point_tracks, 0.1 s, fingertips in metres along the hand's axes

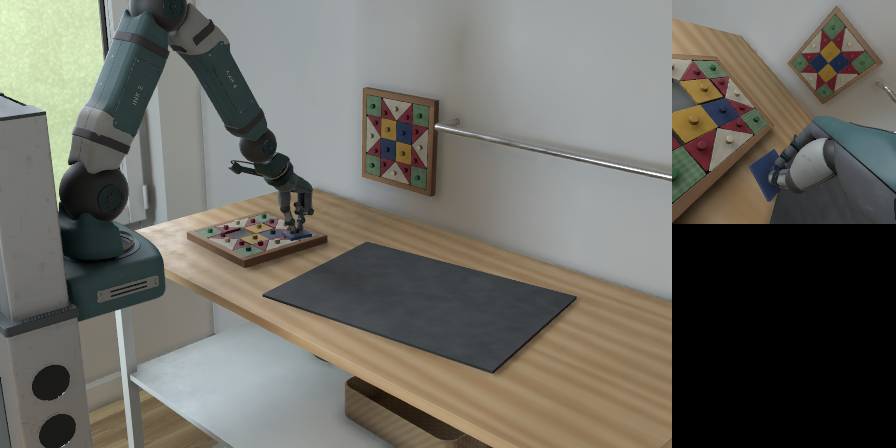R -86 3 1828, 4 95 31, 66 -26 70, 1, tips 15 34 125, 16 57 126, 7 43 68. Base. Camera 710, 0 -94 -34
0: (293.2, 171.8, 1.791)
1: (292.7, 225.7, 1.821)
2: (299.2, 223.3, 1.836)
3 thumb: (0.015, 0.034, 0.125)
4 index: (0.016, 0.057, 0.126)
5 middle: (0.007, 0.043, 0.068)
base: (0.000, 0.000, 0.000)

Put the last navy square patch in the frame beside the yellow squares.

0: (268.9, 166.7, 1.843)
1: (269.2, 219.3, 1.873)
2: (274.5, 216.8, 1.889)
3 thumb: (0.016, 0.040, 0.123)
4 index: (0.017, 0.051, 0.124)
